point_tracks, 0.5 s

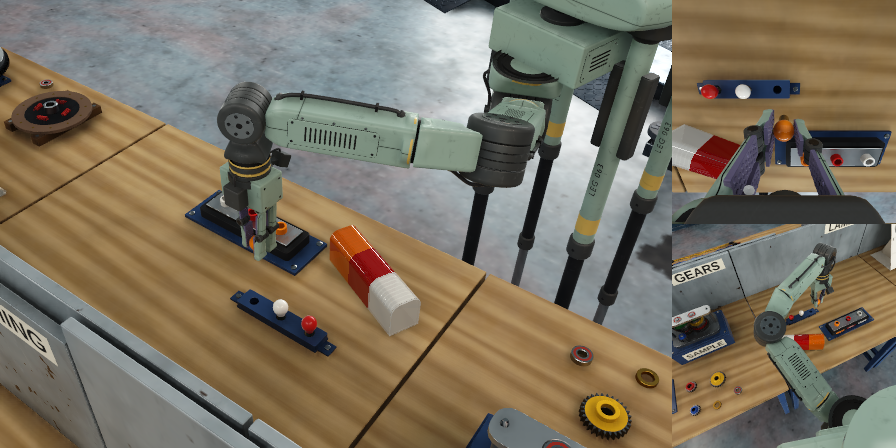R -132 28 1151, -1 76 65, -81 -39 44, 24. Base. Camera 1744, 1 -75 -66
0: (250.6, 182.0, 1.073)
1: (265.6, 245.1, 1.141)
2: (245.3, 234.3, 1.161)
base: (0.000, 0.000, 0.000)

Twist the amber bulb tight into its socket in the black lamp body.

0: (271.7, 142.4, 1.155)
1: (285.1, 202.3, 1.226)
2: (265.5, 194.9, 1.242)
